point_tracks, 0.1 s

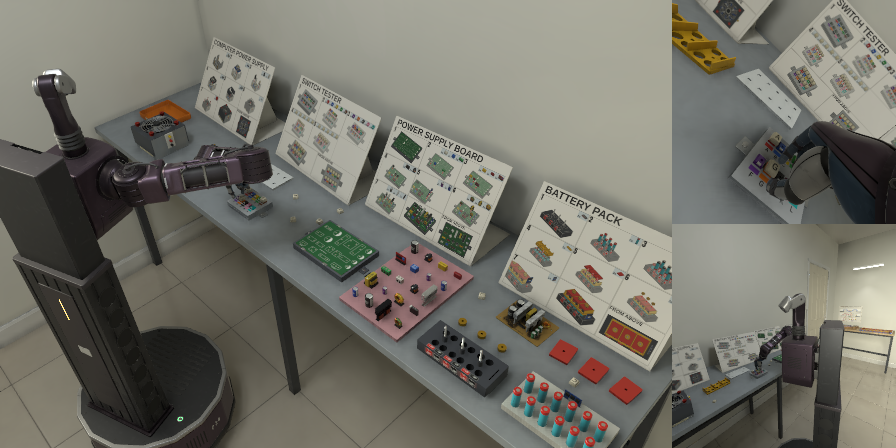R -316 -100 1965, 1 80 60, 73 -42 55, 12, tips 13 22 105, 13 57 106, 5 37 62, -9 33 55, -18 33 49. Base. Camera 1210, -6 -77 -64
0: (233.1, 159.9, 1.893)
1: (233.2, 193.9, 1.956)
2: (241.2, 190.1, 1.974)
3: (0.013, 0.022, 0.105)
4: (0.013, 0.057, 0.106)
5: (0.005, 0.037, 0.062)
6: (-0.009, 0.033, 0.055)
7: (-0.018, 0.033, 0.049)
base: (0.000, 0.000, 0.000)

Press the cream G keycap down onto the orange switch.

0: (233.3, 159.7, 1.893)
1: (231.5, 194.3, 1.952)
2: (239.7, 190.8, 1.971)
3: (0.013, 0.021, 0.105)
4: (0.013, 0.056, 0.106)
